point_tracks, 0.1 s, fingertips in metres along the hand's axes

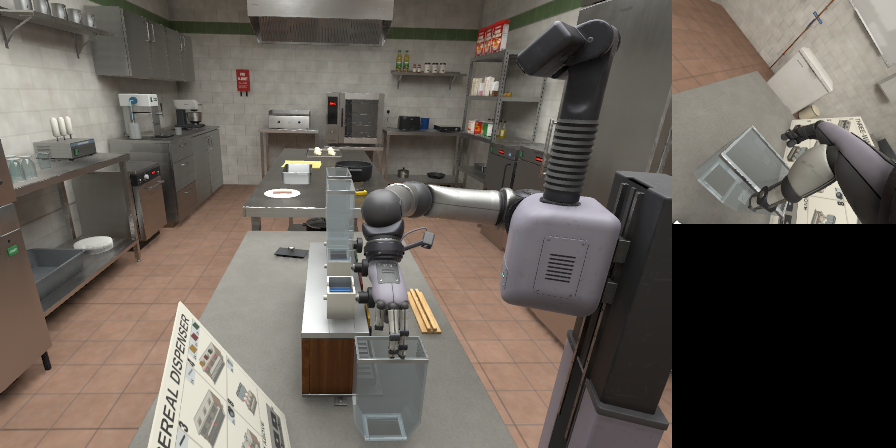R 90 174 596, -2 94 33, 3 33 -94, 76, tips 12 -5 104, 20 84 106, 5 83 105, -8 34 55. Base. Camera 563, 2 -94 -33
0: (396.8, 263.8, 0.557)
1: (386.5, 315.3, 0.641)
2: (396.7, 351.8, 0.551)
3 thumb: (0.012, -0.005, 0.104)
4 index: (0.020, 0.084, 0.106)
5 middle: (0.005, 0.083, 0.105)
6 ring: (-0.008, 0.034, 0.055)
base: (0.000, 0.000, 0.000)

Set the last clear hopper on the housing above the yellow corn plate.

0: (395.7, 271.9, 0.561)
1: (385.4, 321.9, 0.646)
2: (395.9, 359.2, 0.556)
3 thumb: (0.012, -0.004, 0.105)
5 middle: (0.005, 0.084, 0.105)
